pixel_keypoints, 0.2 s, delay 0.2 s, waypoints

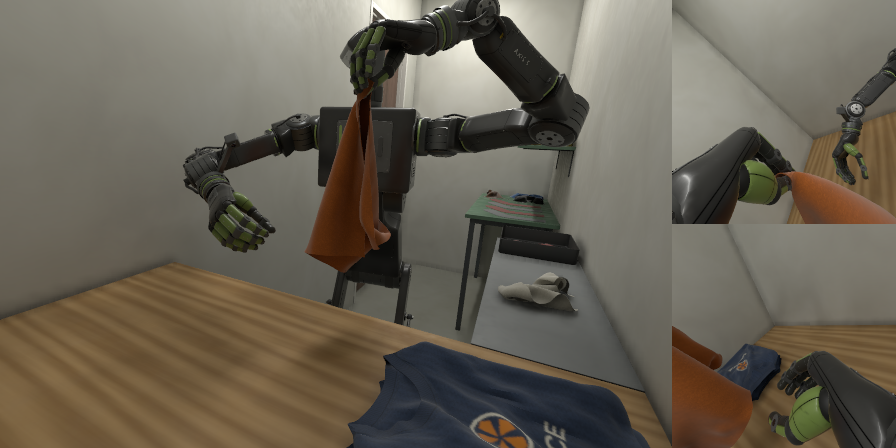R -135 13 660, 82 58 1, -14 23 -96, 30, tips 15 24 124, 21 69 125, 4 70 125, -13 70 121, -28 72 109. L 42 -229 584, -49 87 3, 86 48 20, 0, tips 14 -40 125, 22 -48 125, 6 -49 126, -12 -47 121, -28 -49 110. Base. Camera 405, 4 -97 -23

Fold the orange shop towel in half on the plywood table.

R376453500433503505423514497t500500500i500501500m500500500r500499500l500500500 L558205503529307514519299522t506463480i497519490m499512493
